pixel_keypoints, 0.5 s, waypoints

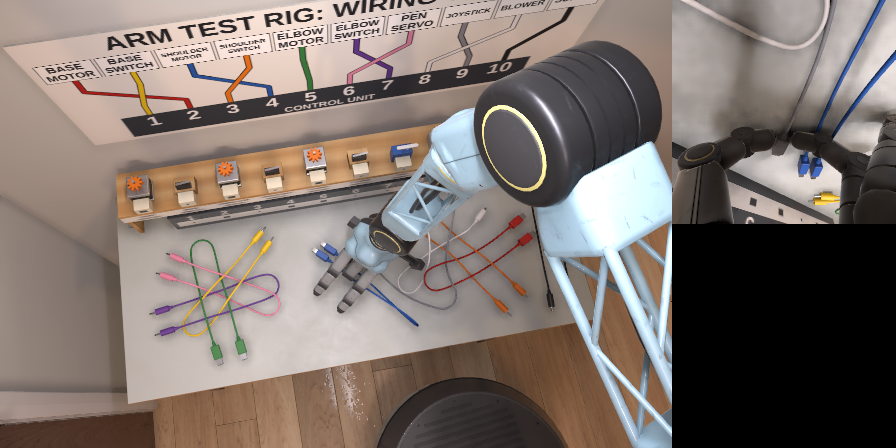R 53 60 1188, -20 22 95, -54 79 -29, 18, tips 0 -23 157, 30 124 157, 0 19 158, -30 123 158. Base. Camera 1157, 0 -30 -96

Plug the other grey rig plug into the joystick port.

R538524500527531499520548501t500504501i500501500m500497502r500502499 B500500500
